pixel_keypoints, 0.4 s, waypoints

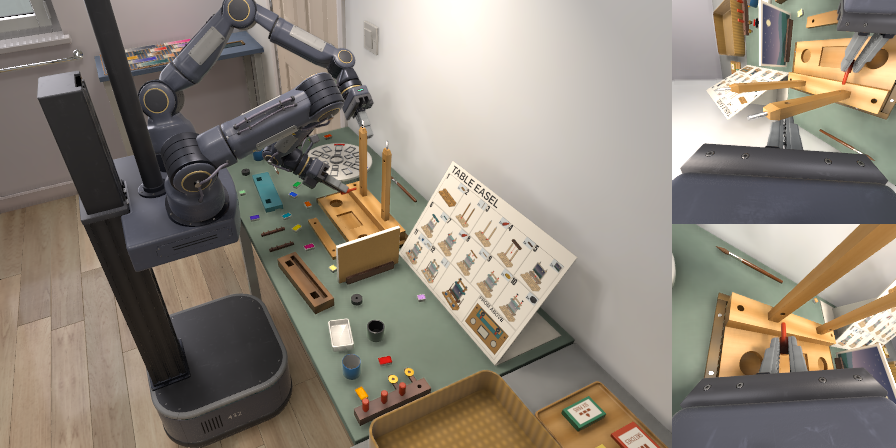R 20 -104 1480, 85 48 22, 29 -9 -95, 12. L 90 -255 1404, 34 93 -16, -24 25 94, 2. Base. Camera 911, -4 -79 -62

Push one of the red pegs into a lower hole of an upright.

R473415501506446497508445505 L516308500530367503532360497 B500500500
